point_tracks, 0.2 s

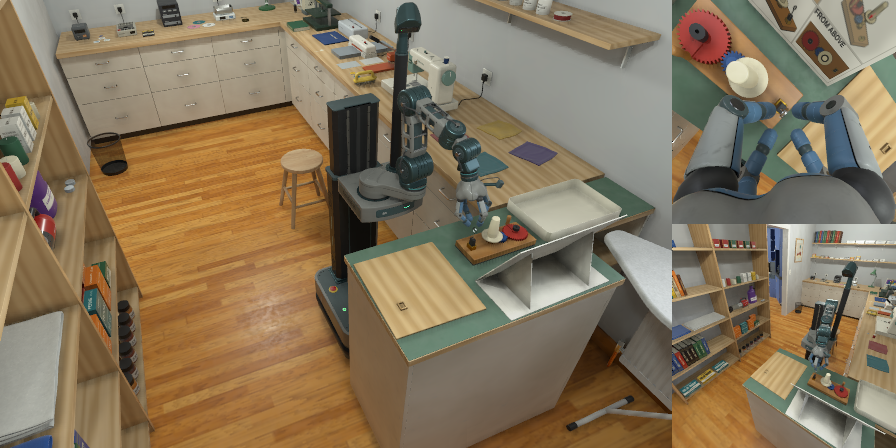R 493 -16 1623, 23 88 42, -92 34 -21, 36, tips 0 -28 157, 28 0 157, 0 27 157, -27 0 158. Base. Camera 2070, -3 -77 -63
0: (470.0, 187.9, 1.573)
1: (480.1, 215.9, 1.629)
2: (466.7, 221.2, 1.617)
3: (0.000, -0.028, 0.157)
4: (0.028, 0.000, 0.157)
5: (0.000, 0.027, 0.157)
6: (-0.027, 0.000, 0.158)
base: (0.000, 0.000, 0.000)

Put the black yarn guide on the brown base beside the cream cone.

0: (463.3, 176.7, 1.575)
1: (475.7, 204.5, 1.634)
2: (456.6, 211.5, 1.616)
3: (0.000, -0.039, 0.157)
4: (0.040, 0.000, 0.157)
5: (0.000, 0.040, 0.157)
6: (-0.040, 0.000, 0.158)
